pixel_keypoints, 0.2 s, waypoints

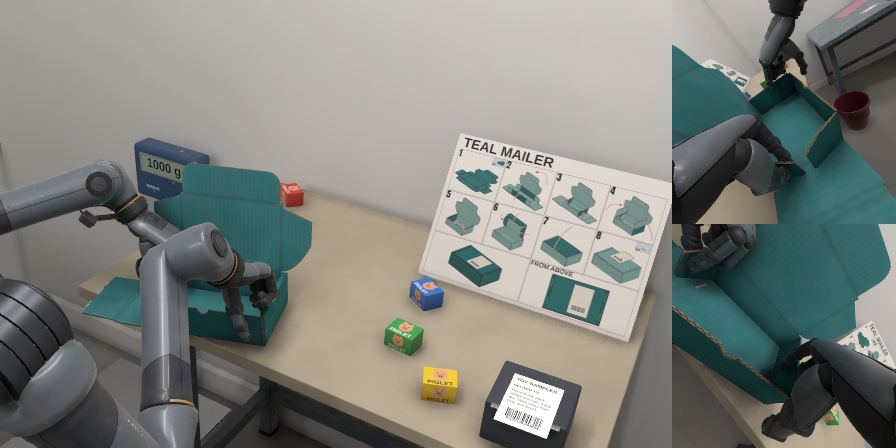R -137 160 1245, 23 88 42, 34 -48 81, 47, tips 17 3 123, 27 89 125, 6 44 75, -13 40 67. L -319 109 1368, -1 91 42, -98 -8 16, 0, tips 10 -38 122, 23 -47 124, 6 -45 63, -14 -43 57. Base. Camera 801, 5 -88 -48

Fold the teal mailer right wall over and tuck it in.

R404549503414654505429623502t500502500i500498500m500500500r500500500 L327510510326595507336597507t511464481i497533477m500500500r500501499 B500500500
